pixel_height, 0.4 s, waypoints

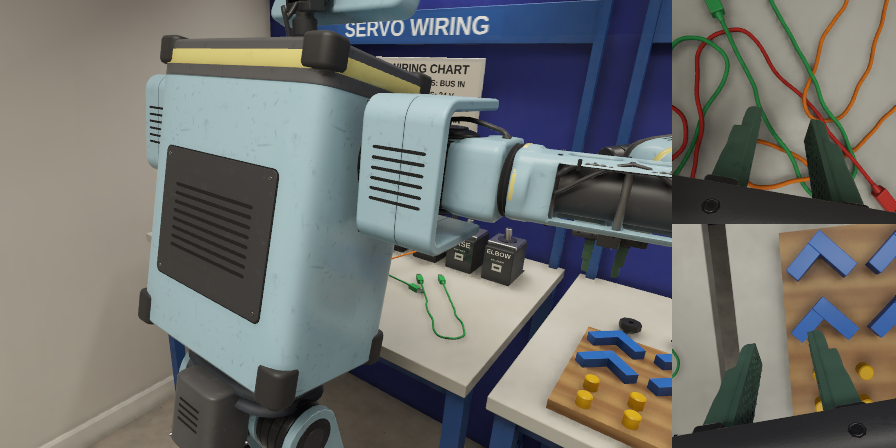R 490 343 748, 16 95 27, 85 1 -53, 36. L -161 458 1297, -43 87 23, 47 0 88, 34. Base. Camera 566, 1 34 94, 100 -2 0

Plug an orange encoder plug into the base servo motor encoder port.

R599266222500500500500 L245217100500443502500
